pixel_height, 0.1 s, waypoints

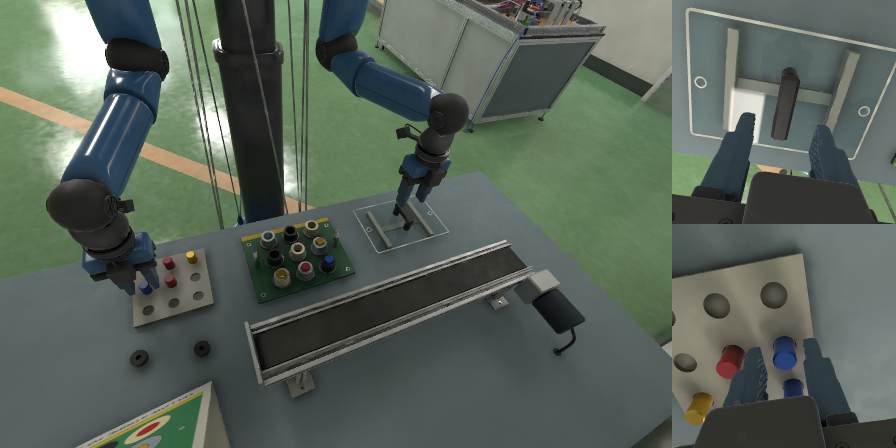R -317 576 294, 0 100 0, -92 0 -39, 32. L 244 503 523, 0 100 1, -92 1 -39, 46. Base. Camera 614, 9 76 64, 99 -12 0

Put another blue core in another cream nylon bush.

R142282038501500501468 L410197111499501501500 B500500500
